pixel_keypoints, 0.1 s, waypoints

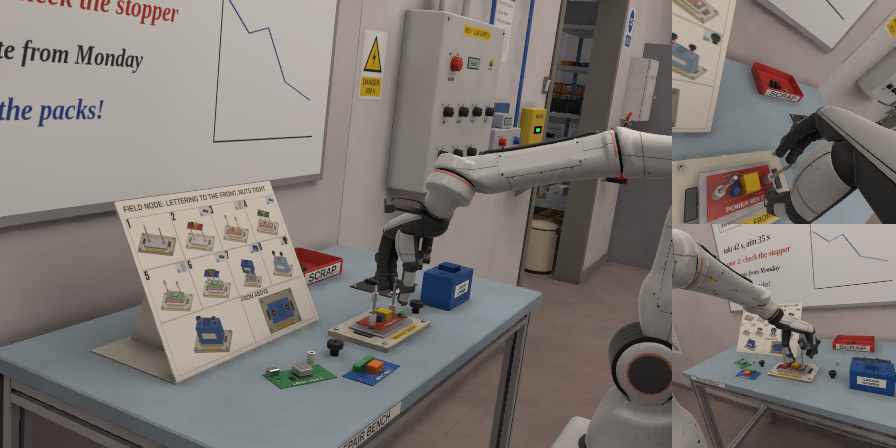R 122 130 1531, -11 96 26, -30 -28 91, 55, tips 21 28 177, 34 104 178, 9 104 178, -14 57 94, -31 56 83. Base. Camera 513, 10 -97 -21

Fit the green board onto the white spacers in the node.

R569476494569571492553552495t500500500i500500500m500500500r500500500l501499501 B500500500
